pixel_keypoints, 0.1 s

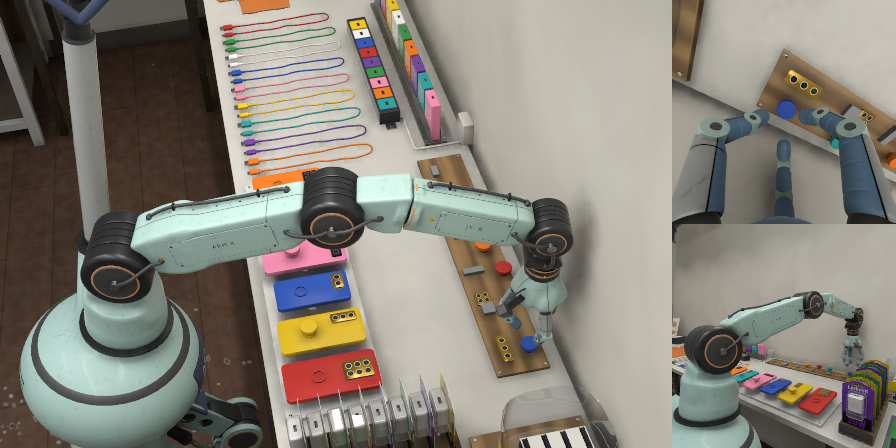R 354 183 1715, 5 70 71, -18 -69 70, 40, tips 0 -28 147, 25 14 146, -25 14 146. Base. Camera 1458, -6 -70 -72

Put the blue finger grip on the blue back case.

R700590505700676504688634506t500500499i500500500m500500500
